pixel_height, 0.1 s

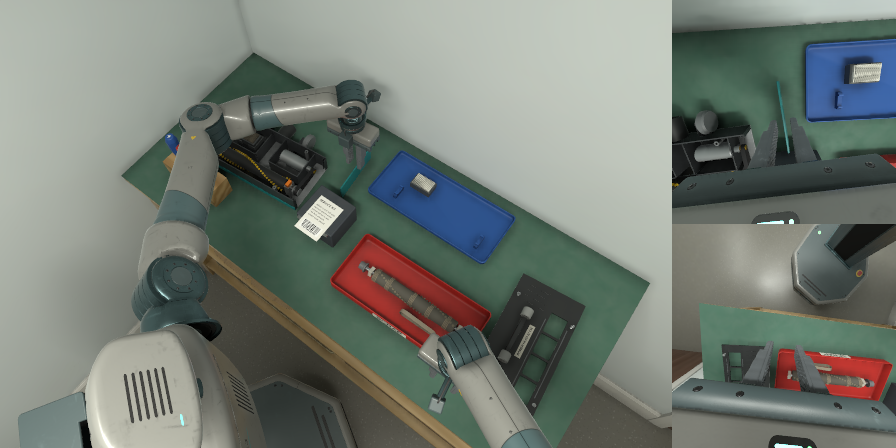R 148 1114 186, 0 100 0, -78 0 63, 40. L -31 1209 788, 0 100 0, 84 0 -55, 24. Base. Camera 1297, -6 89 44, 100 7 0

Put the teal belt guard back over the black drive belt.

R444378183 L355165061 B500500500
